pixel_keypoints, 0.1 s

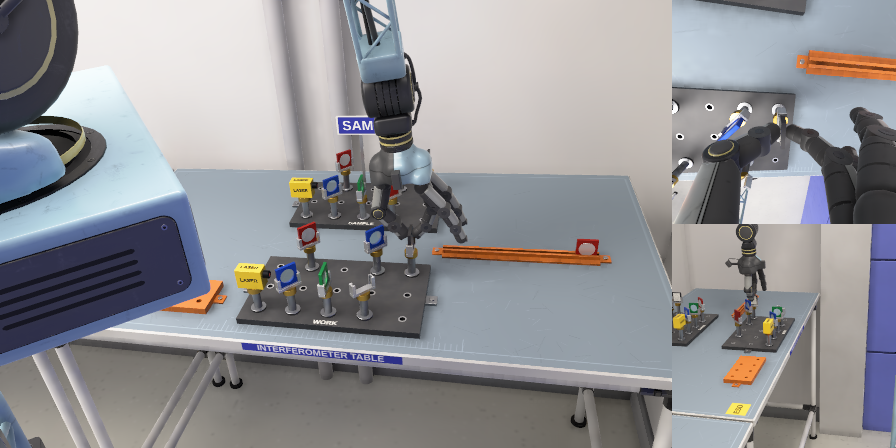R 144 8 1152, 20 85 50, 96 -6 -28, 5, tips 0 -17 175, 30 95 177, 0 11 178, -30 96 176. Base. Camera 737, -10 -85 -52

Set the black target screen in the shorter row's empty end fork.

R564421499563503501583502497t500489500i500515491m500512500r500515492 B500500500
